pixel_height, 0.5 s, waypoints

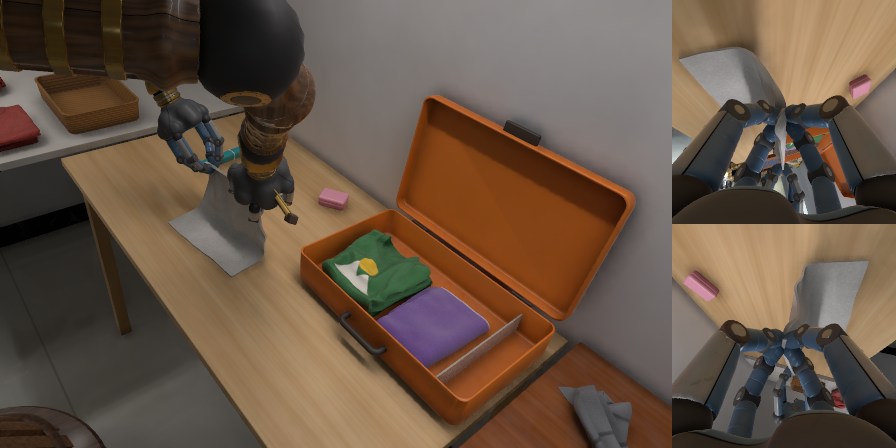R -111 681 945, -7 84 54, -99 -13 7, 5, tips 0 -12 174, 10 2 174, 0 12 174, -11 -2 173. L -258 713 1126, 51 84 -19, 15 13 98, 6, tips 0 13 174, 11 -3 173, 1 -13 175, -11 3 173. Base. Camera 850, 5 61 79, 100 -8 0

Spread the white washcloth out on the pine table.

R264204158501501499496t500513491i479497486m499479485r520502486 L213168125501500499494t500487491i479504486m500523484r520497486 B500500500
